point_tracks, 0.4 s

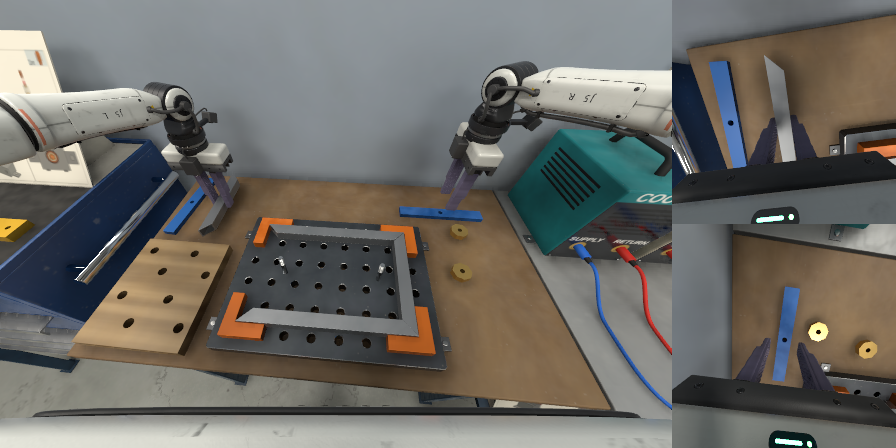R 292 -69 577, 0 64 77, -9 77 -64, 50. L -313 -62 619, 0 64 77, 100 6 -5, 25. Base. Head 0 50. Camera 1316, 0 -64 -77
0: (469.8, 155.7, 0.485)
1: (445.2, 187.3, 0.599)
2: (451.5, 205.9, 0.555)
10: (202.0, 163.8, 0.527)
11: (229.6, 200.8, 0.618)
12: (213.9, 200.0, 0.620)
base: (0.000, 0.000, 0.000)
head: (0.001, 0.872)

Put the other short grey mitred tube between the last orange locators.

0: (470.0, 155.7, 0.484)
1: (445.4, 187.3, 0.599)
2: (451.6, 206.0, 0.554)
10: (191.9, 144.1, 0.453)
11: (220.0, 189.2, 0.544)
12: (212.1, 188.8, 0.545)
